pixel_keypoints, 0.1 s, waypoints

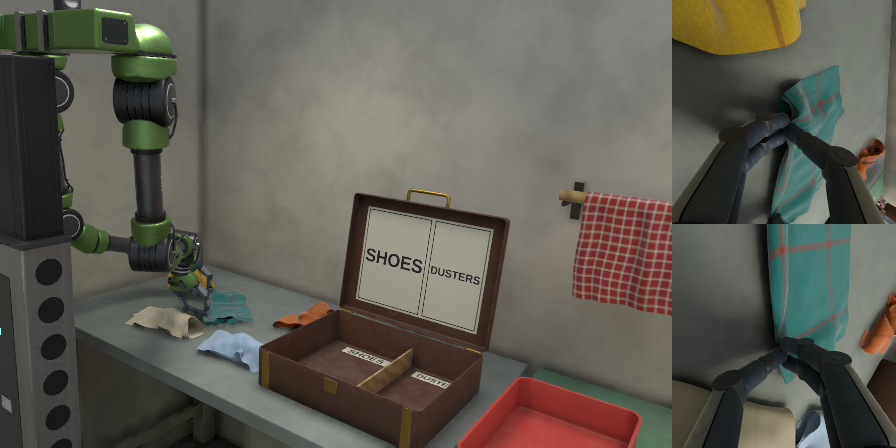R -426 279 1869, 48 83 28, 87 -50 2, 0, tips 0 -5 145, 12 4 146, -12 4 146. L -457 236 2044, 47 83 29, 87 -50 3, 0, tips 0 8 145, 12 -3 147, -12 -5 146. Base. Camera 1532, 5 -97 -23

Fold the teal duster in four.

R346584500361633500370626500t500511494i500491496m500491496 L350558500372596500364603500t500487494i500510496m500509496 B500500500
